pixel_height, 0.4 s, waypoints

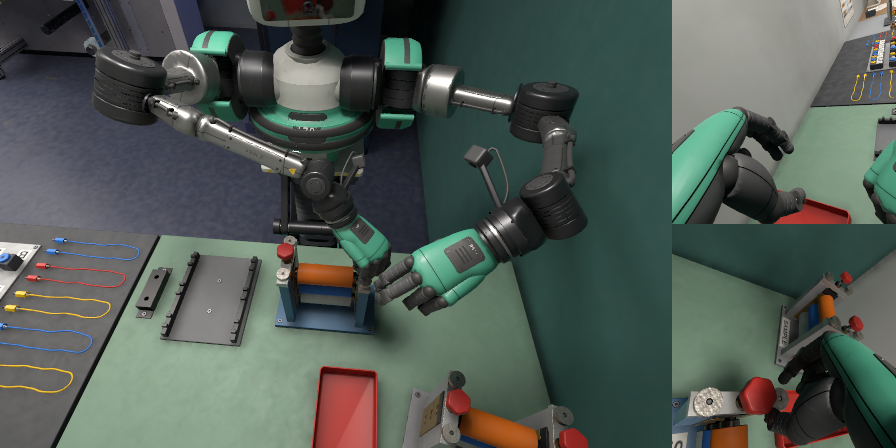R 70 592 368, -1 100 0, 83 1 -57, 16, tips 15 25 124, 15 69 126, 6 44 74, -10 40 66, -21 39 60. L 95 446 243, -40 91 8, 78 30 54, 38, tips 15 -20 125, 24 -73 125, 6 -74 125, -10 -40 66, -22 -39 60. Base. Camera 849, 1 78 62, 100 -1 0

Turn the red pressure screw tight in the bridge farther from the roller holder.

R364246258499500500499t502502500i499500499m500500500l500500500 L397283404500500500501t500500500i500499500m500500500r500500500l500500500 B500499500
